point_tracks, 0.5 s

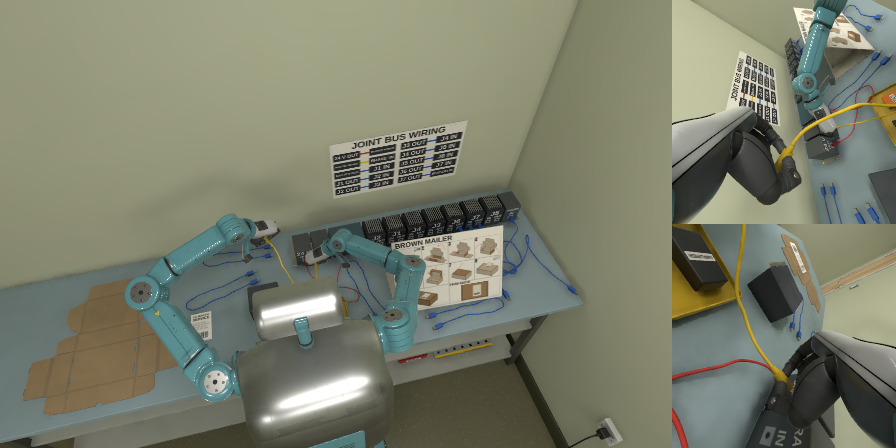R -84 160 1699, -3 34 94, -98 19 -10, 2, tips 18 34 106, 19 57 108, 7 44 63. L -231 53 1388, -15 40 90, -80 49 -35, 2, tips 20 -34 106, 19 -56 108, 7 -45 63. Base. Camera 1492, -5 -63 -78
0: (313.7, 254.4, 1.587)
1: (316.9, 262.0, 1.700)
2: (311.7, 263.0, 1.698)
3: (0.018, 0.034, 0.106)
4: (0.019, 0.057, 0.108)
5: (0.007, 0.044, 0.063)
10: (265.2, 224.6, 1.280)
11: (262.4, 240.6, 1.385)
12: (268.0, 237.3, 1.392)
13: (0.020, -0.034, 0.106)
14: (0.019, -0.056, 0.108)
15: (0.007, -0.045, 0.063)
base: (0.000, 0.000, 0.000)

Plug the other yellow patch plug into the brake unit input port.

0: (314.6, 255.1, 1.594)
1: (317.7, 262.5, 1.708)
2: (312.9, 263.5, 1.706)
3: (0.019, 0.044, 0.101)
4: (0.021, 0.046, 0.102)
10: (266.9, 222.1, 1.282)
11: (263.9, 238.2, 1.387)
12: (269.0, 235.0, 1.394)
13: (0.020, -0.044, 0.101)
14: (0.021, -0.045, 0.101)
